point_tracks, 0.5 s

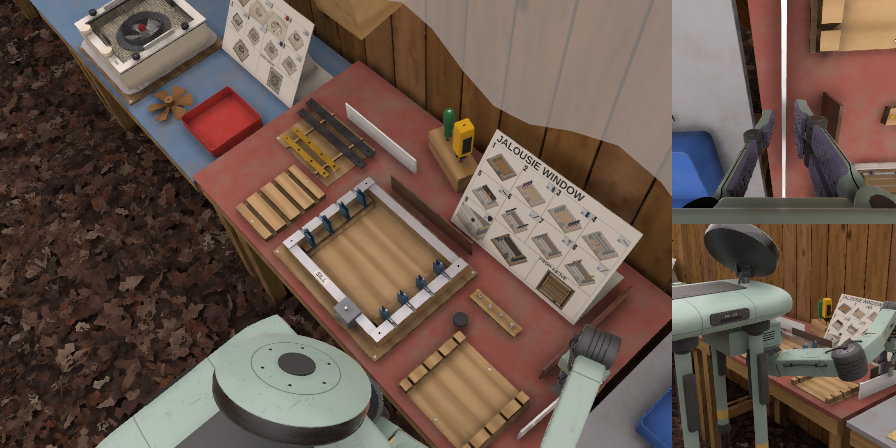R 524 359 1408, 12 52 85, -59 -65 48, 24. Base. Camera 1520, -12 -52 -85
0: (582.4, 367.6, 1.307)
1: (579.0, 393.0, 1.398)
2: (563.6, 377.6, 1.419)
base: (0.000, 0.000, 0.000)

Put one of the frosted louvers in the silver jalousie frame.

0: (579.8, 371.5, 1.329)
1: (576.7, 396.2, 1.420)
2: (561.6, 381.0, 1.441)
